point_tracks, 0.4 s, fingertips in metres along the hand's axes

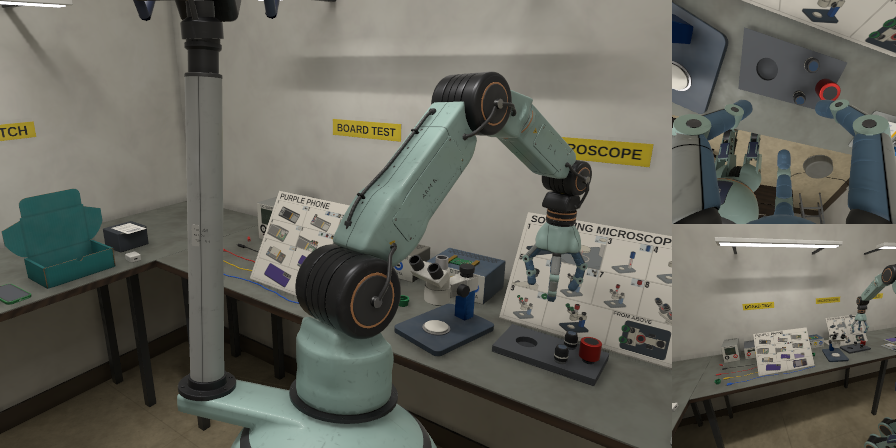R 482 139 1160, 1 95 30, 61 24 -76, 80, tips 0 -48 146, 41 24 146, -41 24 146. Base. Camera 686, -1 -95 -31
0: (557.7, 234.5, 1.123)
1: (530.9, 278.3, 1.198)
2: (572.5, 293.0, 1.122)
3 thumb: (0.000, -0.048, 0.146)
4 index: (0.041, 0.024, 0.146)
5 middle: (-0.041, 0.024, 0.146)
base: (0.000, 0.000, 0.000)

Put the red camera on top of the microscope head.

0: (592.5, 261.8, 1.112)
1: (561.7, 305.7, 1.180)
2: (609.5, 319.3, 1.117)
4 index: (0.041, 0.024, 0.147)
